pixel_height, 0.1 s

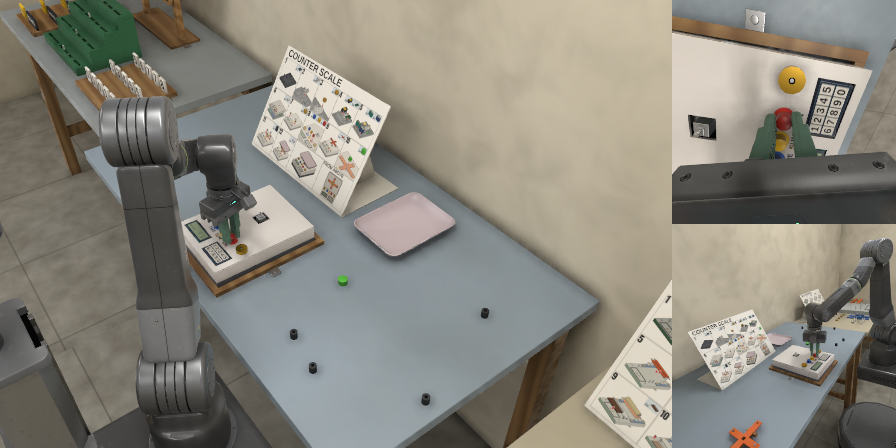R -251 976 1095, 0 100 0, -64 0 -77, 17. Base. Camera 1050, -1 65 76, 100 1 0

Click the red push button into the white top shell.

R230236068500500500483 B500500500
